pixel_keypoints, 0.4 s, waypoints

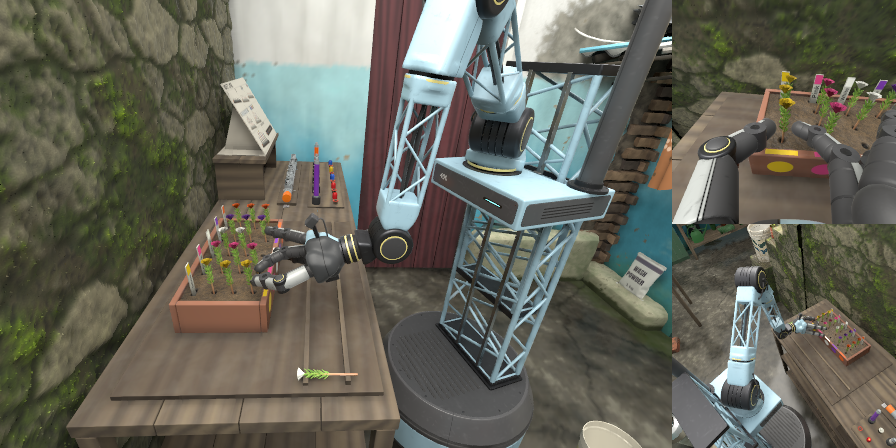R -155 103 720, -96 27 8, -6 -47 88, 20, tips 0 -23 176, 30 123 158, 0 21 178, -30 122 160. Camera 553, 4 -89 -44

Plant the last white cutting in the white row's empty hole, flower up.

R484525475440583475440572471t500502499i500500500m500498499r500502498
